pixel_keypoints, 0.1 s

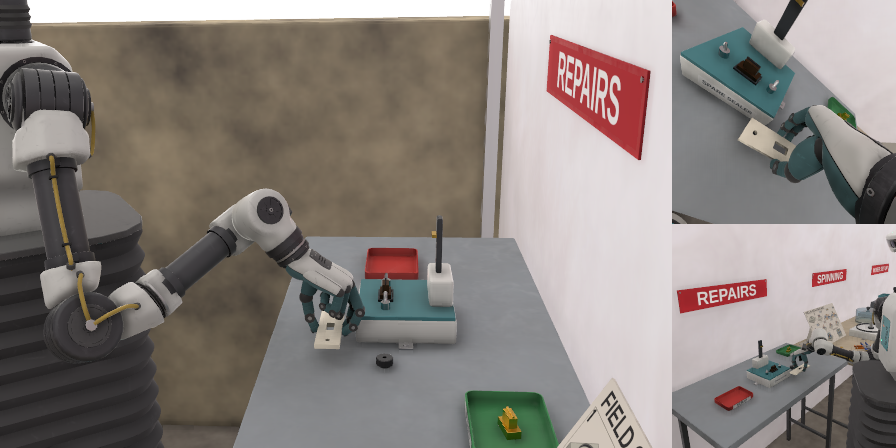R -8 167 1239, 2 95 31, 100 1 -8, 35, tips 15 21 124, 24 70 126, 6 71 125, -10 43 56, -22 42 51. Base. Camera 591, -2 -95 -31

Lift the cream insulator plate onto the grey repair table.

R492575505481675504505676505t501517496i499490497m500491498r500501499l500500500 B500500500
